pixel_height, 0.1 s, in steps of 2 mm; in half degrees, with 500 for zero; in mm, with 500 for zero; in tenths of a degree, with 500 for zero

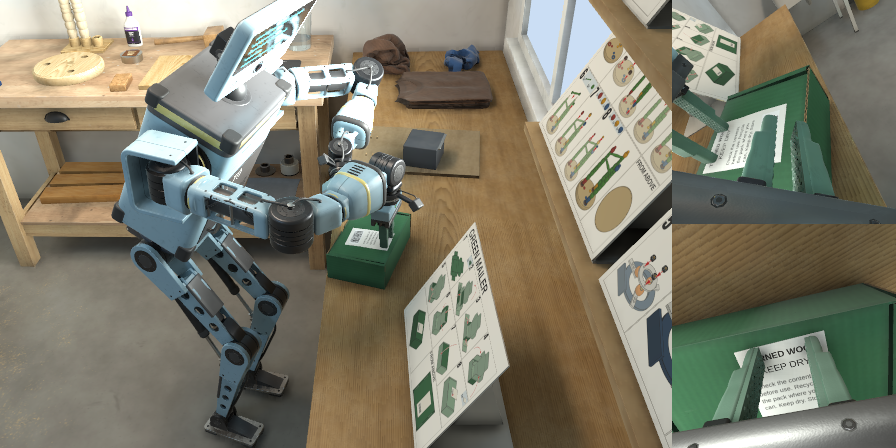R 89 1048 1395, 1 100 0, -35 1 -93, 36. L -23 1024 1475, 1 35 -94, -69 68 25, 14. Base. Camera 1938, -2 58 81, 100 4 0

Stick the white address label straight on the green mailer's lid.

R383236447501500500500 L333206462 B500500500
